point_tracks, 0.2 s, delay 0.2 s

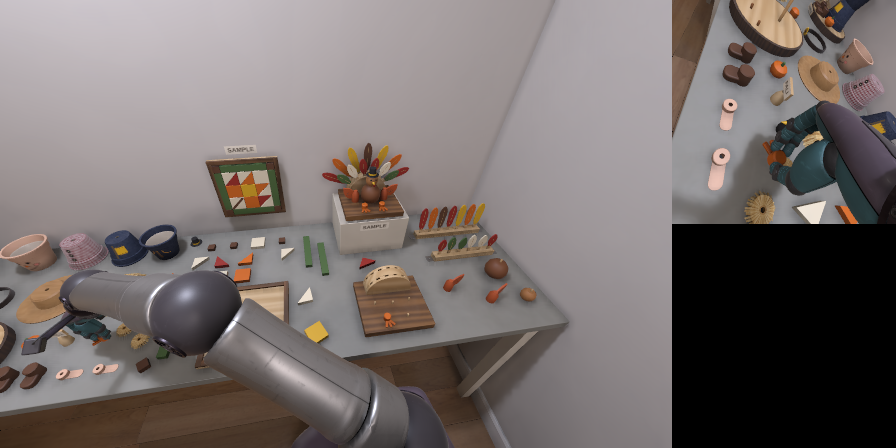R -590 276 625, 0 77 64, -97 -16 19, 12, tips 15 31 124, 25 57 126, 7 59 125, -10 42 57, -22 41 51. Base. Head -20 40. Camera 679, 0 -77 -64
0: (66.3, 306.8, 0.548)
1: (104.4, 334.6, 0.622)
2: (94.5, 331.6, 0.628)
3: (0.015, 0.031, 0.124)
4: (0.025, 0.057, 0.126)
5: (0.007, 0.059, 0.125)
6: (-0.010, 0.042, 0.057)
7: (-0.022, 0.041, 0.051)
base: (0.000, 0.000, 0.000)
head: (-0.342, 0.697)

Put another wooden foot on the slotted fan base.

0: (96.2, 302.7, 0.556)
1: (128.8, 329.8, 0.633)
2: (121.8, 328.6, 0.635)
3: (0.016, 0.042, 0.121)
4: (0.023, 0.051, 0.123)
5: (0.006, 0.054, 0.123)
6: (-0.010, 0.043, 0.056)
7: (-0.022, 0.042, 0.051)
head: (-0.339, 0.699)
